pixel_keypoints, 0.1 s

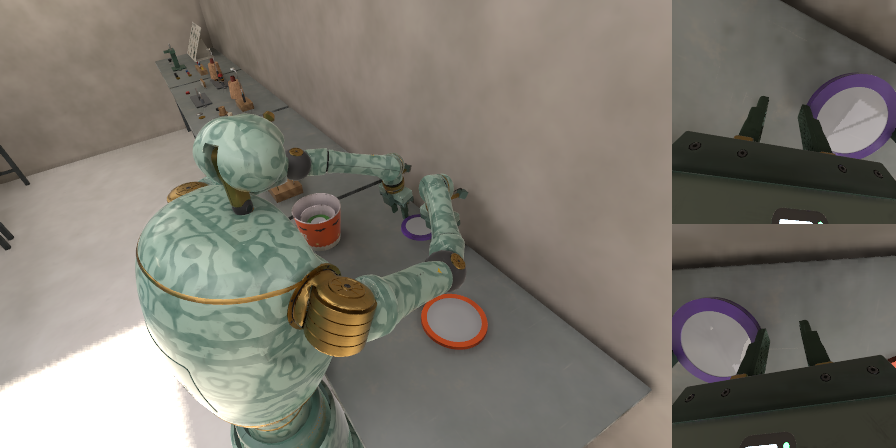R 333 39 1145, 29 66 70, 61 44 -66, 39. L 222 -41 1264, 27 64 72, 62 45 -64, 39. Base. Camera 1621, -12 -76 -63

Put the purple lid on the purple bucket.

R599458475593493481611507475 L554427474568472472552460478 B500500500
